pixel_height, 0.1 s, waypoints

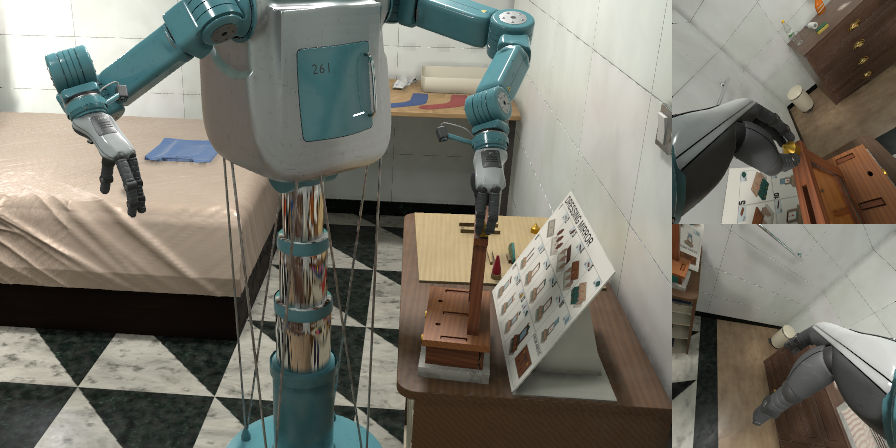R -349 437 1187, 0 100 1, 65 1 -76, 96, tips 15 -12 123, 21 106 124, 4 106 125. L 275 524 1299, 0 100 -4, -1 4 100, 19, tips 15 -29 124, 24 -61 125, 7 -63 125. Base. Camera 832, 1 38 93, 100 -1 0

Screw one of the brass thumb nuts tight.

R120196395500499500500t500500500i500500500 L482223309500477500502t501502500i500499500m500499500 B500500500
